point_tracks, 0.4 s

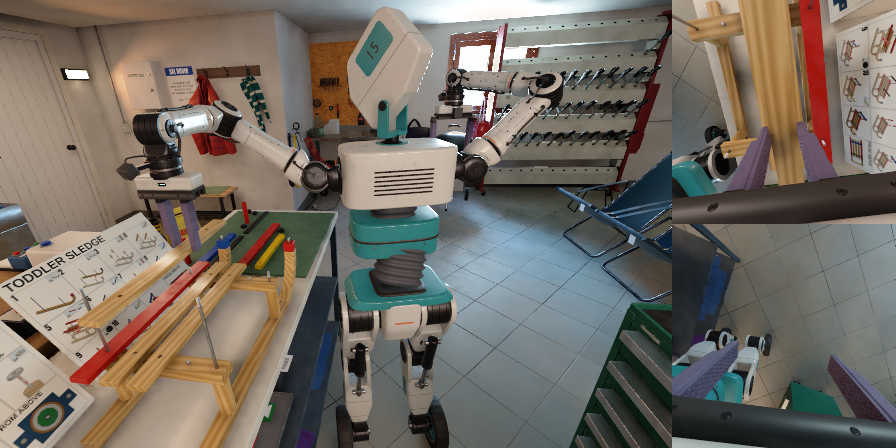R 450 -295 1214, 4 92 40, 99 -8 7, 128. L -347 48 711, 5 91 40, -99 -2 17, 37. Base. Camera 602, -4 -92 -40
0: (451.6, 116.9, 1.166)
1: (430.1, 149.9, 1.209)
2: (466.2, 147.7, 1.219)
10: (172.2, 194.4, 0.662)
11: (174.6, 243.1, 0.716)
12: (196.8, 244.0, 0.706)
base: (0.000, 0.000, 0.000)

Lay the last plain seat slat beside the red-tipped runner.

0: (451.6, 116.9, 1.166)
1: (430.1, 149.8, 1.209)
2: (466.2, 147.6, 1.219)
10: (203.0, 223.3, 0.680)
11: (204.9, 268.9, 0.732)
12: (223.2, 269.9, 0.724)
